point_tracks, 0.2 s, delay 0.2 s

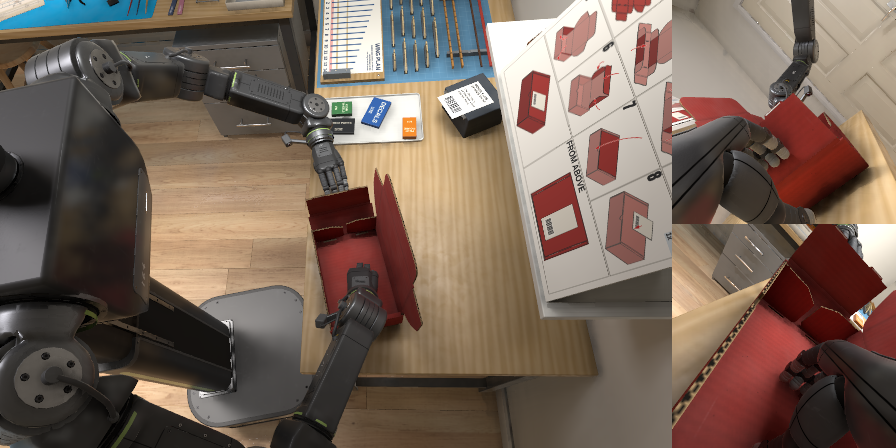R 48 149 935, 10 42 90, -3 -91 42, 60, tips 12 1 104, 18 74 105, 3 75 105, -10 77 102, -23 78 91. L -14 -69 984, 24 89 39, -14 -36 92, 52, tips 13 -9 105, 18 -73 106, 3 -74 105, -10 -77 102, -24 -78 91. Base. Camera 1723, -10 -43 -90
0: (353.0, 273.8, 0.826)
1: (357.5, 308.5, 0.918)
2: (355.7, 273.1, 0.952)
3: (0.012, 0.001, 0.104)
4: (0.018, 0.074, 0.105)
5: (0.003, 0.075, 0.105)
6: (-0.010, 0.077, 0.102)
7: (-0.023, 0.078, 0.091)
10: (316.1, 143.7, 0.937)
11: (327.2, 188.9, 1.017)
12: (331.1, 198.1, 0.951)
13: (0.013, -0.009, 0.105)
14: (0.018, -0.073, 0.106)
15: (0.003, -0.074, 0.105)
16: (-0.010, -0.077, 0.102)
17: (-0.024, -0.078, 0.091)
base: (0.000, 0.000, 0.000)

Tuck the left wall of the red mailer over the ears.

0: (353.2, 276.2, 0.836)
1: (357.4, 310.7, 0.927)
2: (355.7, 275.8, 0.961)
3: (0.012, 0.003, 0.104)
4: (0.018, 0.075, 0.105)
5: (0.003, 0.076, 0.106)
10: (320.7, 164.7, 0.910)
11: (332.3, 210.1, 0.990)
12: (337.1, 221.2, 0.913)
13: (0.013, -0.002, 0.104)
14: (0.018, -0.077, 0.106)
15: (0.003, -0.077, 0.105)
